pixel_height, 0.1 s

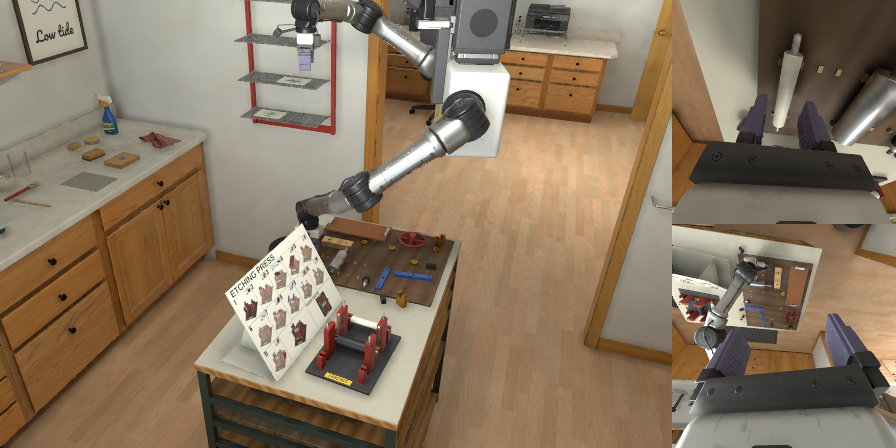R -95 496 1935, 0 100 0, 5 0 100, 94. L -88 1138 1762, 0 100 1, 94 1 -35, 40. Base. Camera 1195, 0 50 86, 100 -1 0

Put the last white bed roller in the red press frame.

R306062699 L309251047500499500500 B500500500
